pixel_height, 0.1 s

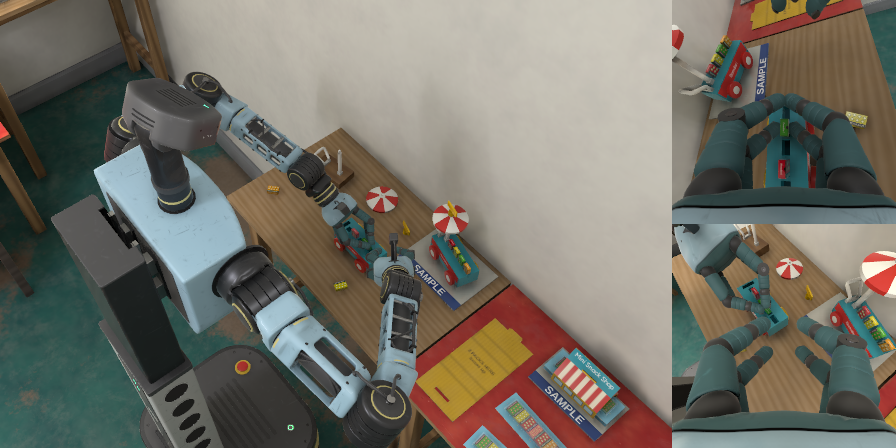R 97 1424 922, -5 64 76, 100 0 6, 26, tips 19 -21 131, 19 21 131, -19 21 131, -19 -21 131. L 50 1483 1010, 63 62 -47, -74 30 -60, 0, tips 19 7 130, 19 -6 130, -19 -10 131, -19 12 131. Base. Camera 1578, -1 81 58, 100 2 0

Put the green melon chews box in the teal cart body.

R388258154500500500499t500501500i500500500m500500500r500500500 L364241089500500500500t500499499i500504499m500505498r500493497 B500500500
